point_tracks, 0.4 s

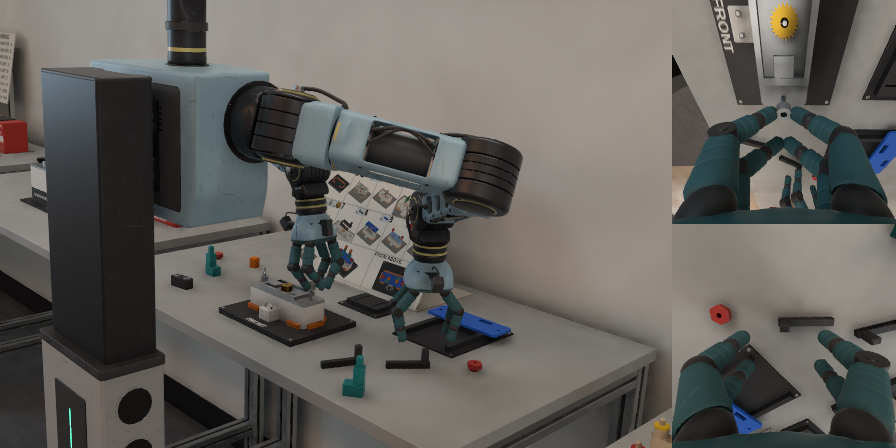R 158 189 1474, -3 97 25, -100 -1 -9, 70, tips 19 -43 131, 19 43 131, -19 43 131, -19 -43 131. L -34 112 1583, 9 99 11, 74 -14 66, 11, tips 19 13 131, 19 -14 131, -19 -7 128, -19 7 129. Base. Camera 1422, 4 -97 -25
0: (428.0, 265.1, 1.444)
1: (448.9, 329.7, 1.478)
2: (398.8, 329.8, 1.470)
3: (0.019, -0.043, 0.131)
4: (0.019, 0.043, 0.131)
5: (-0.019, 0.043, 0.131)
6: (-0.019, -0.043, 0.131)
10: (311.5, 219.3, 1.570)
11: (323.2, 280.1, 1.594)
12: (311.0, 283.2, 1.573)
13: (0.019, 0.013, 0.131)
14: (0.019, -0.014, 0.131)
15: (-0.019, -0.007, 0.128)
16: (-0.019, 0.007, 0.129)
base: (0.000, 0.000, 0.000)

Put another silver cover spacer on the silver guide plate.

0: (428.0, 265.1, 1.444)
1: (449.0, 329.7, 1.478)
2: (398.8, 329.8, 1.470)
3: (0.019, -0.044, 0.131)
4: (0.019, 0.044, 0.131)
5: (-0.019, 0.044, 0.131)
6: (-0.019, -0.044, 0.131)
10: (311.1, 225.9, 1.573)
11: (320.7, 287.1, 1.593)
12: (312.9, 289.1, 1.580)
13: (0.019, 0.007, 0.128)
14: (0.019, -0.005, 0.128)
15: (-0.019, -0.005, 0.127)
16: (-0.019, 0.004, 0.128)
